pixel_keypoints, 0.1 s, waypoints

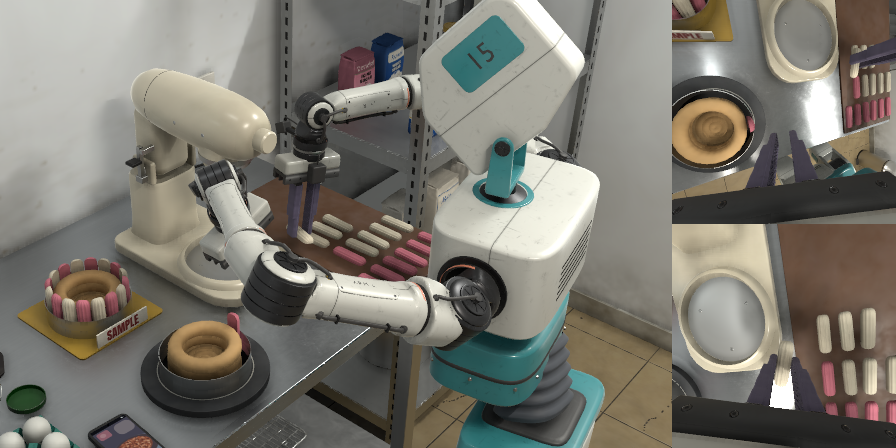R -75 10 2066, -12 89 44, 82 -16 55, 25. L -139 102 1788, 19 65 73, 61 -67 43, 20. Camera 1204, 3 -84 -54

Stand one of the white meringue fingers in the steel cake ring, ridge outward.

R472434492454517490471516486 L410522499442559502428585505
